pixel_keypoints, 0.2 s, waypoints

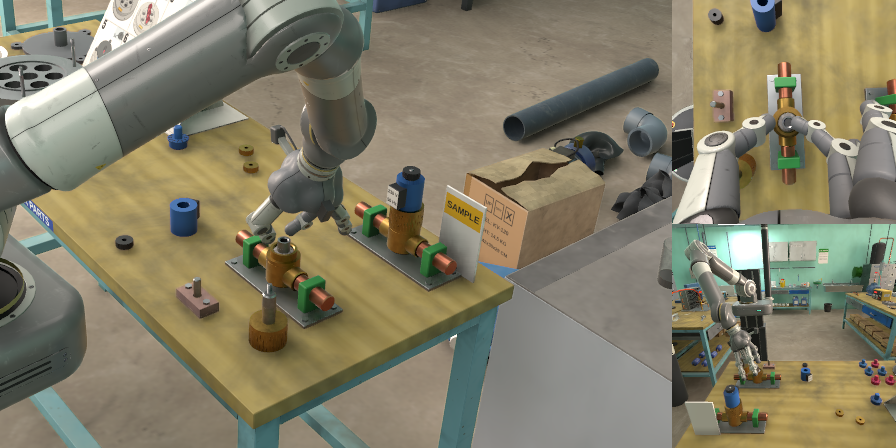R -86 8 1530, -32 53 78, 82 -25 51, 21, tips 0 -24 175, 30 105 171, 0 20 178, -30 105 171. Camera 932, 7 -85 -52

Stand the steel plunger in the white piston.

R450430499417513489437499495t500499500i500516489m500502500r500516489
